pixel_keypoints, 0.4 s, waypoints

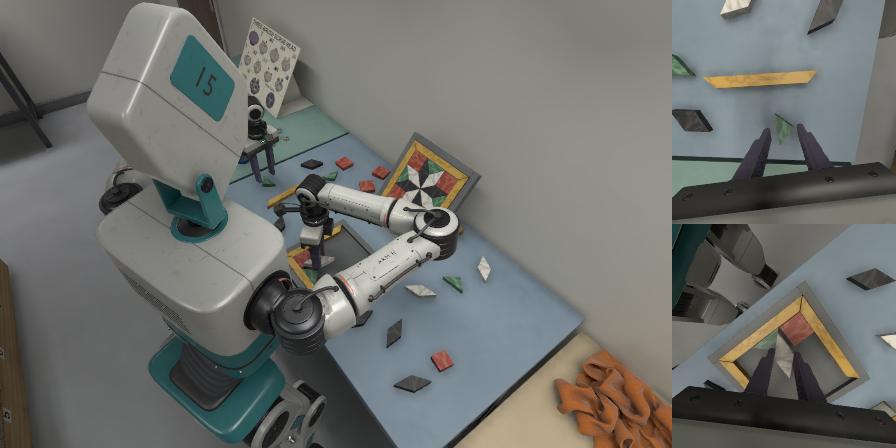R -49 97 1086, 3 67 74, 19 -73 66, 33. L -248 -172 1356, 2 68 74, -70 54 -47, 48. Camera 927, -2 -67 -74

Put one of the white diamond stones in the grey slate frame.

R478509506479560508483542503 L423383500
